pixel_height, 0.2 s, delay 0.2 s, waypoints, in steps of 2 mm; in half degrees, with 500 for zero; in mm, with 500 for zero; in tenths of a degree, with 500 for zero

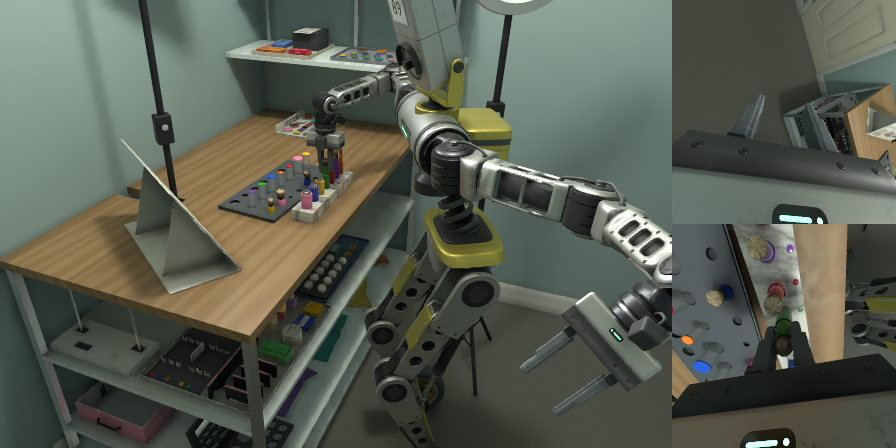R -34 695 1606, 0 100 0, 92 0 -39, 19. L 265 517 501, -71 70 -9, -50 -41 76, 50. Base. Camera 1606, 0 49 87, 100 0 0

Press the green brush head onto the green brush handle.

R325167454501500500481 L545386544500501500500 B500500500
